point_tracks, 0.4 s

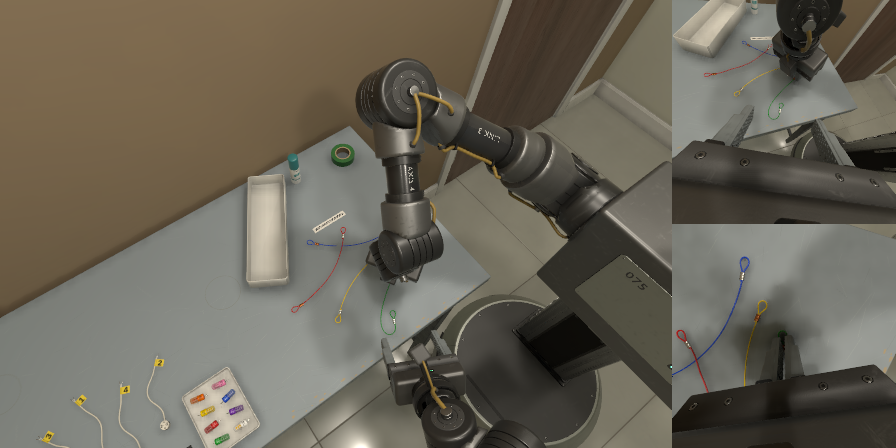R 135 95 977, 15 17 97, 92 34 -20, 5. L 134 213 776, -11 -35 93, 99 -14 6, 81. Camera 920, -1 -48 -88
0: (393.8, 260.2, 0.860)
1: (389.2, 263.0, 0.980)
2: (399.7, 267.0, 0.975)
10: (430.4, 388.9, 0.664)
11: (437.0, 337.1, 0.779)
12: (382.0, 345.9, 0.773)

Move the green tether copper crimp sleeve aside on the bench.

0: (393.7, 260.2, 0.860)
1: (385.7, 261.6, 0.981)
2: (403.3, 268.3, 0.973)
10: (430.4, 389.0, 0.664)
11: (437.0, 337.1, 0.779)
12: (382.0, 345.9, 0.773)
